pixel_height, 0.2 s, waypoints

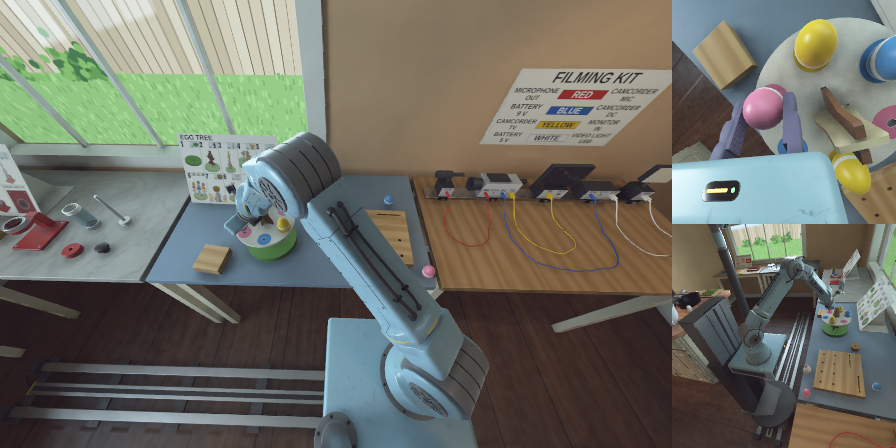R -311 600 474, -47 83 29, 52 0 85, 39. Base. Head 2 53. Camera 776, 0 80 61, 100 0 0

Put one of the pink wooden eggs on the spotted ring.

R244220173500500500490 B500500500 E500500
